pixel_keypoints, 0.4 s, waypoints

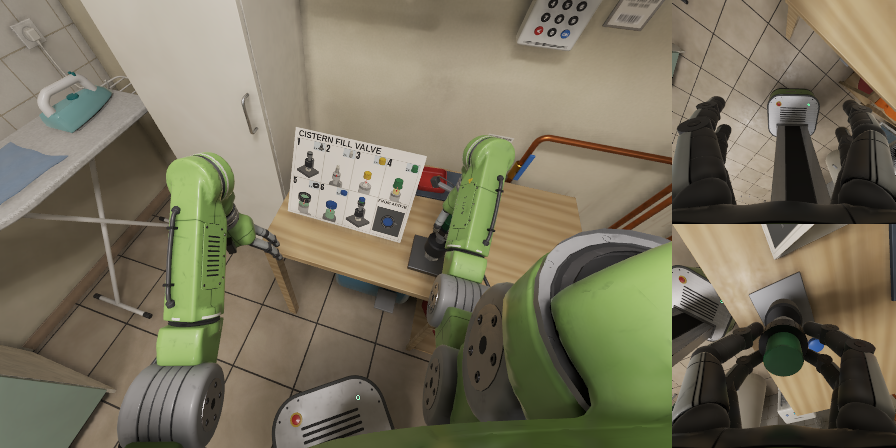R 311 5 789, 0 57 82, 64 -64 44, 43, tips 19 -30 146, 18 29 146, -18 30 146, -18 -31 147. L -207 76 645, 0 57 82, 96 -24 16, 126, tips 18 74 147, 18 -74 147, -18 -74 147, -18 74 147. Base. Camera 841, 0 -57 -82

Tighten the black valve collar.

R626460499614518491606485508t500495500i500505500m500505500r500494500 L392505500 B500500500
